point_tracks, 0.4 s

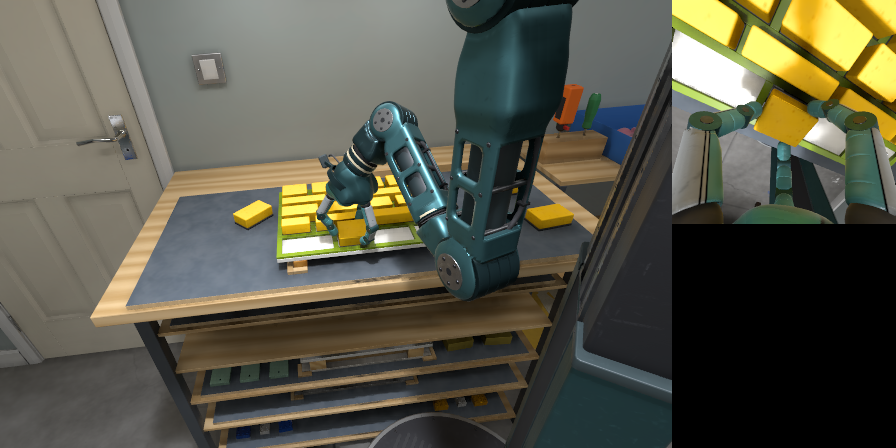R 34 8 781, 3 73 69, 99 -10 6, 61, tips 0 -38 153, 35 20 153, -33 19 153. Base. Camera 1404, -5 -83 -55
0: (351.1, 180.7, 0.699)
1: (332.1, 228.8, 0.778)
2: (370.3, 224.8, 0.783)
3: (0.000, -0.038, 0.153)
4: (0.035, 0.020, 0.153)
5: (-0.033, 0.019, 0.153)
base: (0.000, 0.000, 0.000)

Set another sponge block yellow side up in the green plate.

0: (351.1, 178.8, 0.695)
1: (330.4, 227.5, 0.774)
2: (372.3, 223.2, 0.780)
3: (0.000, -0.042, 0.153)
4: (0.038, 0.022, 0.153)
5: (-0.036, 0.021, 0.153)
